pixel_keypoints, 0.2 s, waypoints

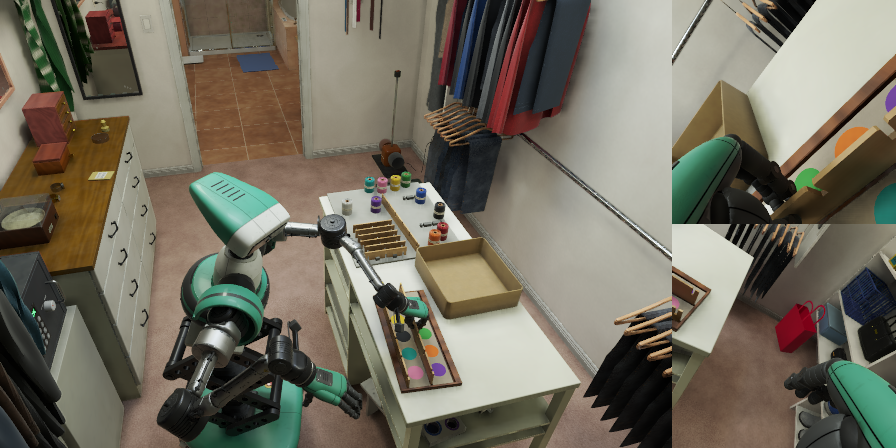R -11 420 1121, 0 80 60, 100 1 -2, 96, tips 15 -12 123, 21 106 124, 4 106 125, -13 107 122, -28 104 102. L 266 341 1600, 5 65 76, -99 15 -7, 0, tips 15 -38 124, 24 -53 126, 6 -53 125, -10 -42 56, -22 -42 51. Base. Camera 1293, 0 -80 -60

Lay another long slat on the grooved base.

R494718500 L581623500576651501580650500t502486495i498508497m499507496r500500500l501500500 B500500500
